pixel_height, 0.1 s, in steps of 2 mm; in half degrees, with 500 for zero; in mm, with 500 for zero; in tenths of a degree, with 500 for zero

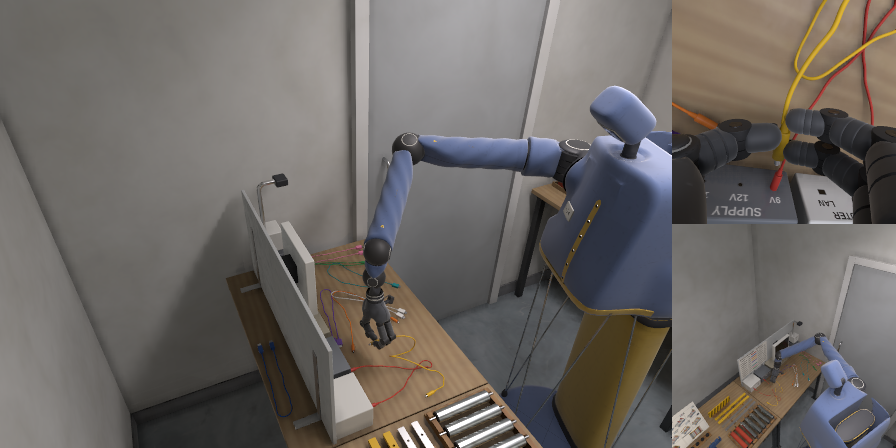R 106 1298 1175, 4 98 -18, 60 -17 -78, 2, tips 0 -14 157, 15 11 159, -15 10 160. Base. Camera 1389, -2 56 83, 100 3 0

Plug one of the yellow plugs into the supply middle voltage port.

R364348033499512501498t500515490i500488493m500486492 B500500500
